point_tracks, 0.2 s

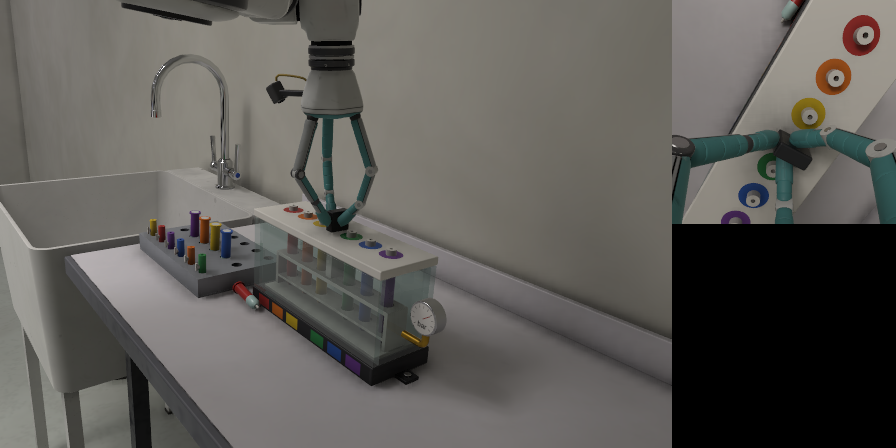R -4 -10 796, 1 94 34, 77 -22 60, 11, tips 0 -11 198, 10 7 199, -11 7 199. Base. Camera 411, 5 -95 -30
0: (331.2, 131.2, 0.756)
1: (323.2, 218.0, 0.787)
2: (340.3, 213.3, 0.806)
3: (0.000, -0.011, 0.198)
4: (0.010, 0.007, 0.199)
5: (-0.011, 0.007, 0.199)
base: (0.000, 0.000, 0.000)

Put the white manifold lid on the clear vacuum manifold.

0: (330.2, 133.7, 0.756)
1: (321.3, 220.6, 0.787)
2: (340.7, 215.1, 0.808)
3: (0.000, 0.005, 0.192)
4: (-0.019, -0.007, 0.185)
5: (0.017, -0.004, 0.187)
